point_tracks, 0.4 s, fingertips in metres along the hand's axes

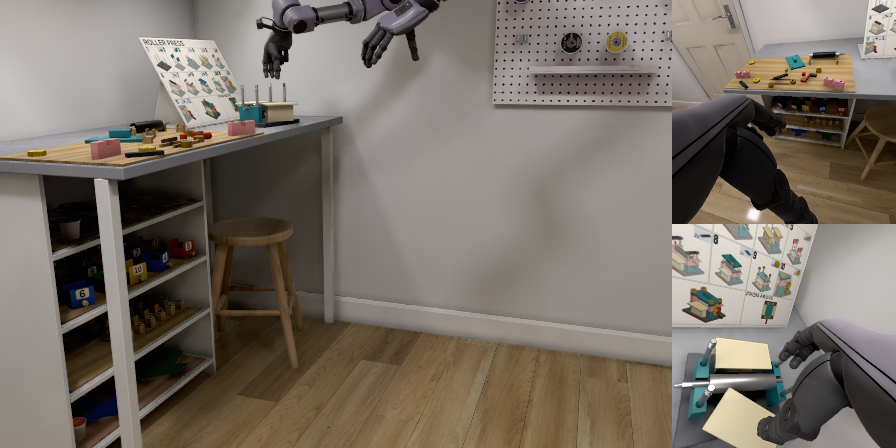R -195 -466 2038, 0 96 27, -37 -25 89, 72, tips 15 4 124, 24 90 125, 5 90 126, -11 40 66, -27 38 59. L 126 -384 1506, -5 78 62, 98 -9 18, 96, tips 15 12 123, 26 -105 124, 5 -106 125, -16 -106 122, -40 -102 103. Base. Camera 998, -1 -97 -24
0: (271.3, 33.1, 2.005)
1: (276.5, 74.0, 1.997)
2: (268.2, 72.5, 2.079)
3 thumb: (0.015, 0.004, 0.124)
4 index: (0.024, 0.090, 0.125)
5 middle: (0.005, 0.090, 0.126)
6 ring: (-0.011, 0.040, 0.066)
7 little: (-0.027, 0.038, 0.059)
10: (395.4, 4.4, 1.431)
11: (414.1, 55.0, 1.516)
12: (365.5, 57.1, 1.495)
13 thumb: (0.015, 0.012, 0.123)
14 index: (0.026, -0.105, 0.124)
15 middle: (0.005, -0.106, 0.125)
16 ring: (-0.016, -0.106, 0.122)
17 little: (-0.040, -0.102, 0.103)
base: (0.000, 0.000, 0.000)

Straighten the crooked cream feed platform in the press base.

0: (271.0, 32.8, 2.006)
1: (276.0, 73.7, 1.999)
2: (267.8, 72.2, 2.080)
10: (394.8, 4.6, 1.432)
11: (413.6, 55.1, 1.518)
12: (365.0, 57.1, 1.497)
base: (-0.009, 0.026, 0.000)
